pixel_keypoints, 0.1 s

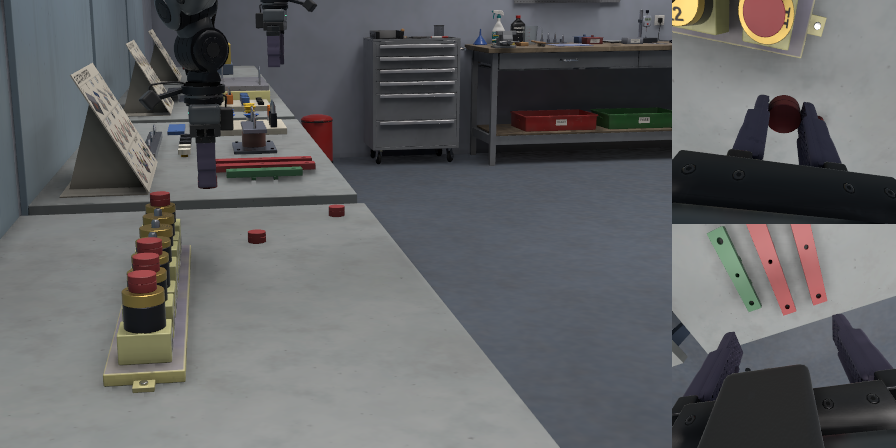R -145 -395 2364, 1 97 22, 3 -22 97, 94. L -212 -76 1605, 1 97 23, -14 -22 96, 31. Base. Camera 415, -1 -97 -22

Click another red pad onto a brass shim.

R439180500437258500442254500 L349319470352429462352433480
